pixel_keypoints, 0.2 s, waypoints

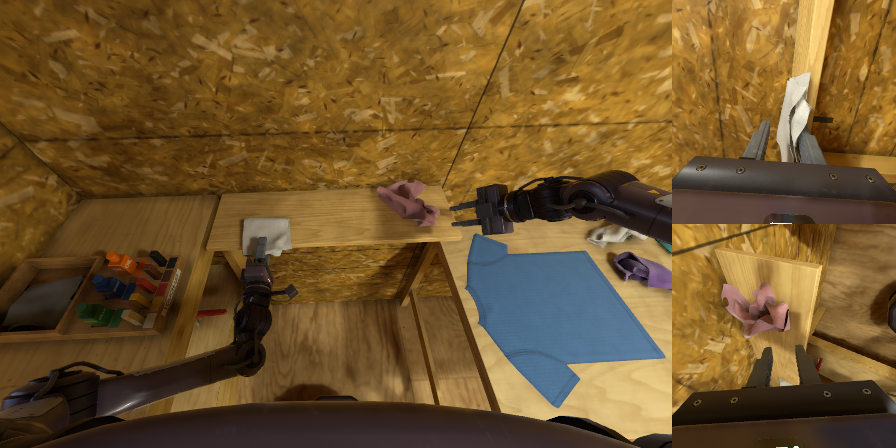R 313 -20 683, -51 12 85, 9 99 -8, 30. L -200 61 737, -5 -78 62, 0 62 78, 36. Base. Head 0 52. Camera 1636, 0 -62 -79

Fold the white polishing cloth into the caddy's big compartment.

R667475500618473500620501500 L422590502429534482427528520 B500500500 E500500
